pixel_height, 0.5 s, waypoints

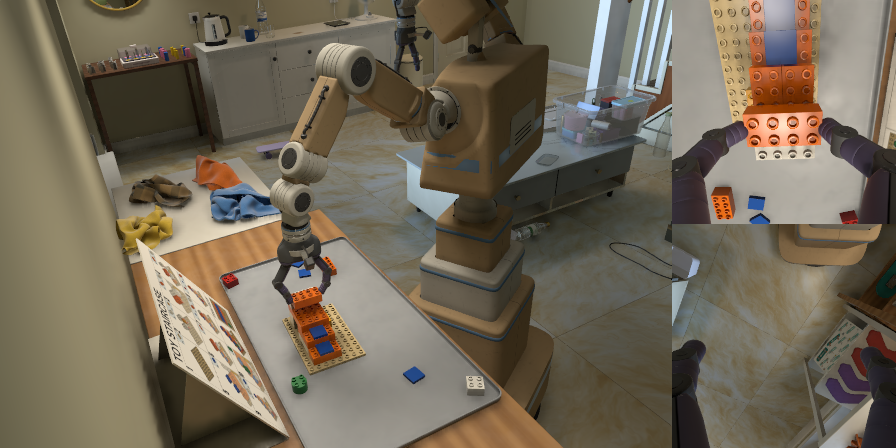R 200 462 1792, 0 100 0, -58 0 -81, 126, tips 0 -74 146, 0 74 147. L -124 699 929, 0 100 0, -92 0 -38, 57, tips 0 36 145, 0 -37 146. Base. Camera 814, -4 50 87, 100 8 0

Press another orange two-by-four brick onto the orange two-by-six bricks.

R406071352500500500500i500500500 L305298097500500500485t500470491i500543484 B500500500
